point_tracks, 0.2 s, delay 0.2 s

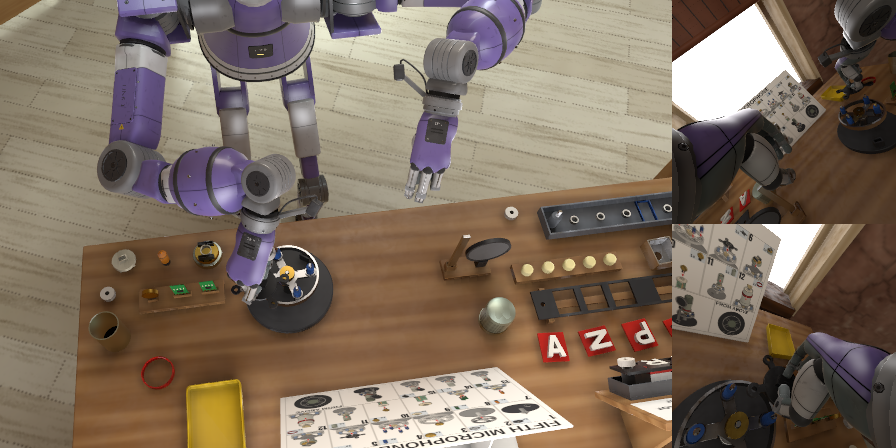R -138 109 1075, -2 48 88, -38 81 -45, 4, tips 17 33 106, 18 60 108, 6 45 63, -10 43 56. L 142 -68 1060, -6 63 78, 18 -76 63, 22, tips 15 -29 124, 24 -66 125, 6 -65 125, -10 -40 66. Base. Camera 1147, 3 -46 -89
0: (252.1, 254.9, 0.969)
1: (261.6, 277.6, 1.080)
2: (255.7, 289.2, 1.069)
3: (0.017, 0.033, 0.106)
4: (0.018, 0.060, 0.108)
5: (0.006, 0.045, 0.063)
6: (-0.010, 0.043, 0.056)
10: (427.2, 134.6, 0.967)
11: (416.1, 176.4, 1.073)
12: (413.8, 193.2, 1.047)
13: (0.015, -0.029, 0.124)
14: (0.024, -0.066, 0.125)
15: (0.006, -0.065, 0.125)
16: (-0.010, -0.040, 0.066)
base: (0.000, 0.000, 0.000)

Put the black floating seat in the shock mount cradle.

0: (281.0, 235.4, 0.994)
1: (287.4, 260.2, 1.104)
2: (282.3, 269.1, 1.096)
3: (0.017, 0.042, 0.101)
4: (0.020, 0.050, 0.103)
10: (427.4, 134.5, 0.967)
11: (416.2, 176.3, 1.074)
12: (414.0, 193.3, 1.047)
13: (0.015, -0.028, 0.124)
15: (0.006, -0.066, 0.125)
